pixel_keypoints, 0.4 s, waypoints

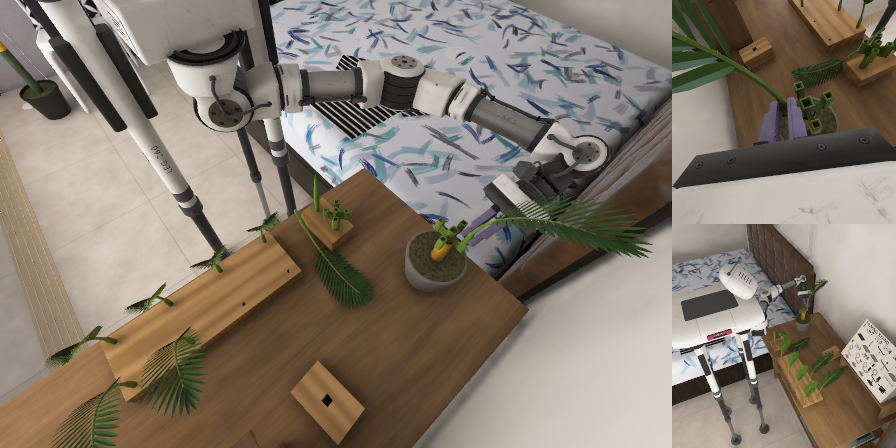R 265 25 602, -72 63 29, -47 -75 46, 11. Base. Camera 754, 2 -52 -85

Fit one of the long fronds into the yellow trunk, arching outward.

R688458500641531494625504506 B500500500
